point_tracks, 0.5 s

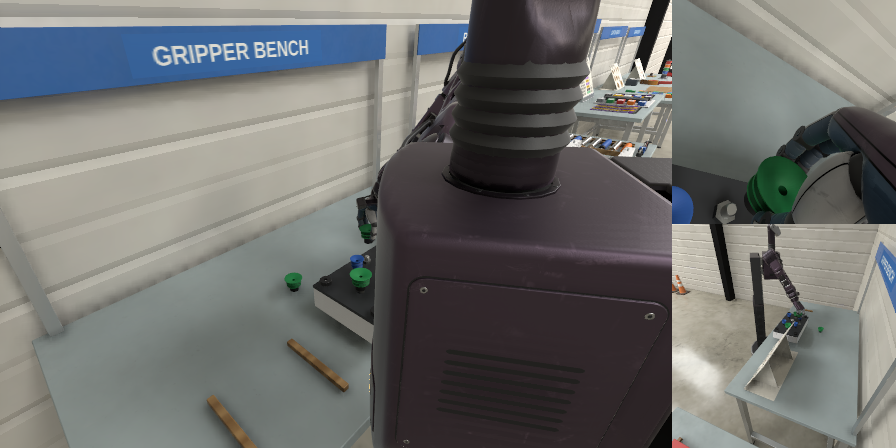R 81 21 888, 2 88 47, -37 -43 82, 26, tips 13 18 104, 20 57 105, 5 57 105, -9 36 47, -18 35 43. Base. Camera 635, -3 -88 -47
0: (368.6, 186.6, 0.831)
1: (371.8, 235.6, 0.869)
2: (363.6, 227.2, 0.907)
3: (0.013, 0.018, 0.104)
4: (0.020, 0.057, 0.105)
5: (0.005, 0.057, 0.105)
6: (-0.009, 0.036, 0.047)
7: (-0.018, 0.035, 0.043)
base: (0.000, 0.000, 0.000)

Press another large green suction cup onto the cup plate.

0: (367.8, 192.0, 0.840)
1: (368.9, 239.1, 0.883)
2: (364.9, 233.0, 0.910)
3: (0.012, 0.032, 0.100)
4: (0.019, 0.050, 0.103)
5: (0.005, 0.050, 0.102)
7: (-0.018, 0.035, 0.042)
